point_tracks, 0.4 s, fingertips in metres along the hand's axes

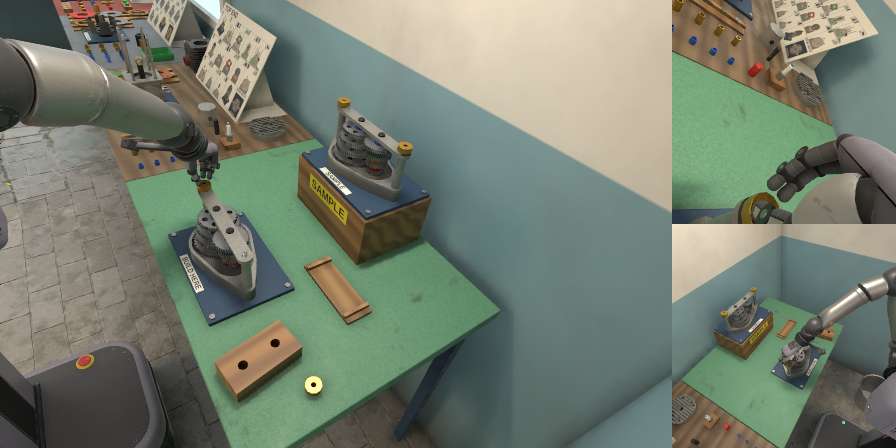R -279 -94 790, -11 73 67, 15 -66 74, 14, tips 18 31 102, 19 57 105, 6 58 105, -8 35 51. Base. Camera 636, 10 -74 -67
0: (193.3, 126.1, 0.710)
1: (198.0, 182.9, 0.778)
2: (204.6, 173.6, 0.803)
3 thumb: (0.018, 0.031, 0.102)
4 index: (0.019, 0.057, 0.105)
5 middle: (0.006, 0.058, 0.105)
6 ring: (-0.008, 0.035, 0.051)
base: (0.000, 0.000, 0.000)

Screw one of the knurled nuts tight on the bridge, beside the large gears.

0: (193.5, 126.6, 0.710)
1: (195.6, 187.5, 0.767)
2: (207.4, 170.9, 0.812)
3 thumb: (0.012, 0.012, 0.105)
4 index: (0.020, 0.063, 0.105)
5 middle: (0.006, 0.065, 0.105)
6 ring: (-0.008, 0.034, 0.056)
